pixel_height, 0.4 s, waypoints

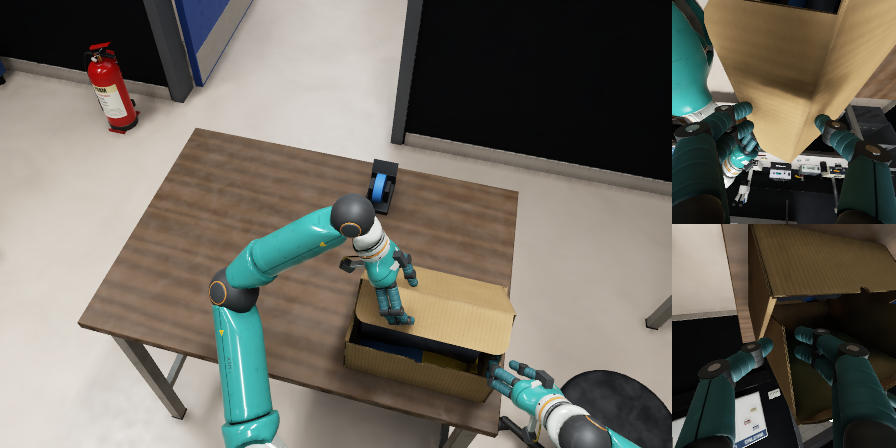R 332 992 399, -20 63 75, -97 -23 -7, 23, tips 0 -21 146, 12 20 147, -12 19 146. L 141 896 491, 47 87 -17, 28 4 96, 69, tips 0 43 146, 12 -42 147, -12 -42 147. Base. Camera 1184, 1 80 60, 100 -1 0

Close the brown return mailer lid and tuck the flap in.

R515373206501485497499t500500500i500499500m500500500 L407298288499500500499t500500500i500500500m500500500 B500500500
